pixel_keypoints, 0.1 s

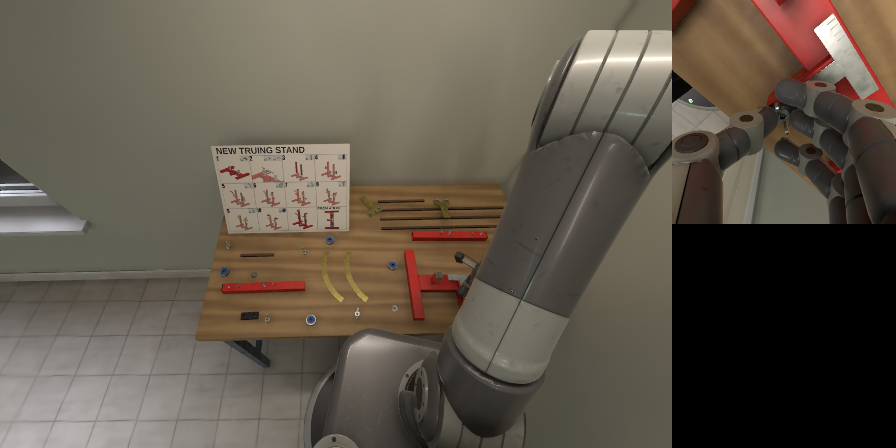R 381 209 810, 0 55 83, 69 -61 40, 9, tips 0 -17 176, 30 1 172, 0 15 178, -30 2 172. Base. Camera 860, 0 -55 -83

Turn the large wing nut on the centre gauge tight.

R652584501631611505636607497t500501500i500501500m500500501r500500500 B500500500
